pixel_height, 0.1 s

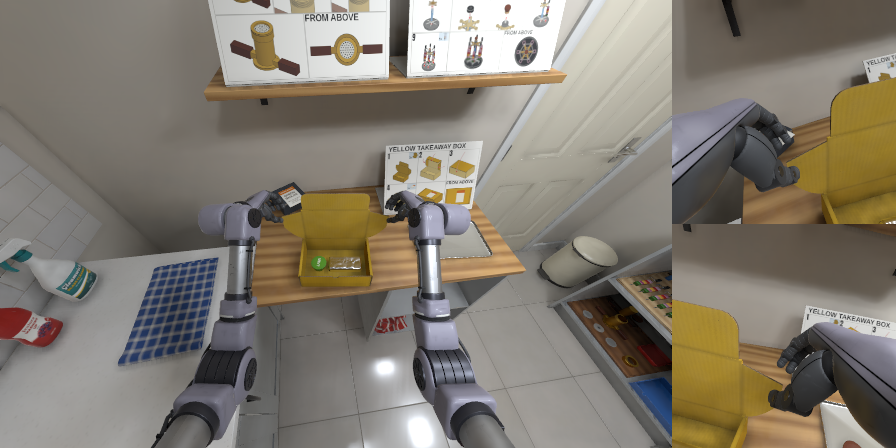R 175 534 494, -44 86 24, 11 -22 97, 35, tips 15 22 124, 23 72 125, 5 72 125, -13 72 122, -33 73 109. L -182 533 493, 44 86 25, 11 22 -97, 35, tips 15 -22 125, 23 -72 125, 5 -72 125, -13 -72 122, -33 -72 109. Base. Head 0 50. Camera 766, 0 77 64, 100 0 0

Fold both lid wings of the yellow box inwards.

R387214221500500500499t500501500i500500500m500500500r500500500l500499500 L281213223500500500499t500499500i500500500m500500500r500500500l500500500 B500500500
